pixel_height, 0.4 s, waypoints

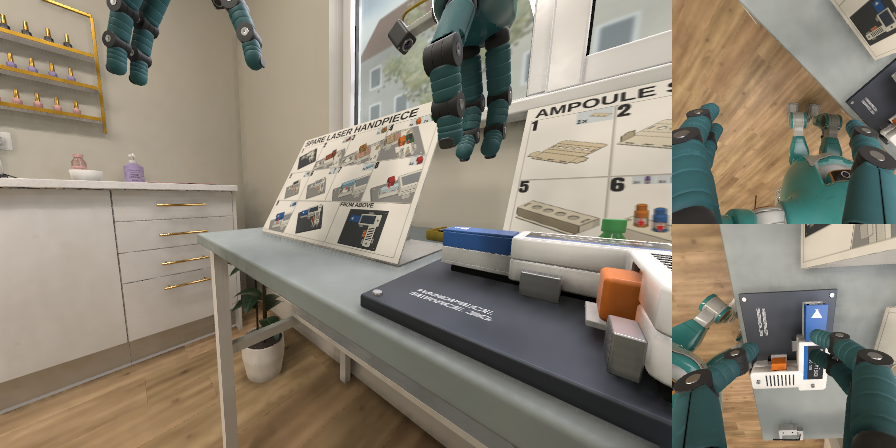R 116 -54 209, 0 100 0, 73 -1 68, 53, tips 0 -36 145, 12 35 147, -12 34 147. L -157 -144 257, 0 100 0, 99 0 -14, 126, tips 0 75 145, 12 -74 147, -12 -74 147. Base. Camera 96, 0 12 99, 100 0 0

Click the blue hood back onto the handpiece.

done
